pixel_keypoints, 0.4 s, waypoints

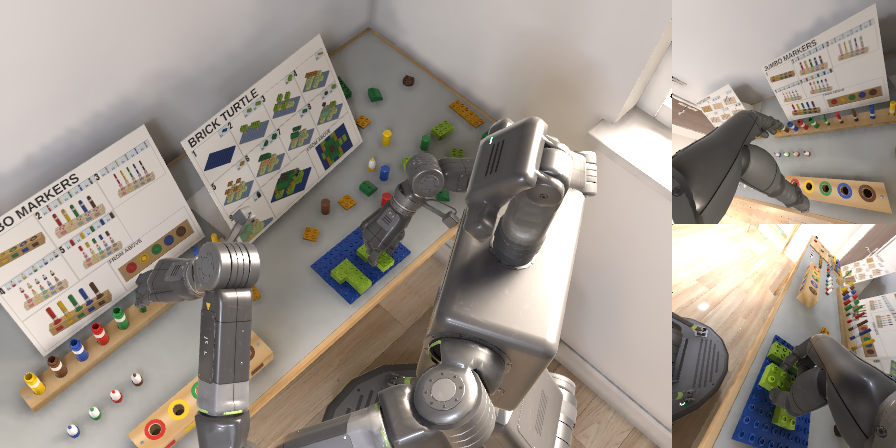R 99 70 1618, -5 53 85, -76 53 -37, 14, tips 16 28 124, 17 68 125, 7 45 62, -10 43 56, -22 41 51. L -253 121 1236, -4 53 85, 95 29 -14, 96, tips 15 12 123, 21 -106 124, 4 -106 125, -13 -107 122, -28 -104 102. Base. Camera 1455, 4 -53 -85

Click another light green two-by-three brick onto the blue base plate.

R548510512546548510540555513t503530489i503471488m500500500r500500500l501500500 L337554500
